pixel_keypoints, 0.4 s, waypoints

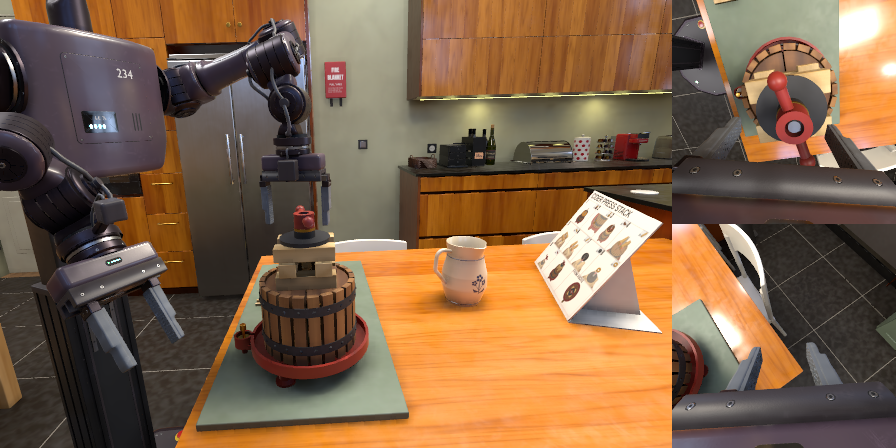R -223 145 436, 54 84 -7, -48 24 -85, 54. L -75 -12 699, 3 97 25, 98 2 -20, 102. Base. Camera 1265, -3 -97 -25

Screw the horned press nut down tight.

R267553501 L464395511495489512441488509 B500500500
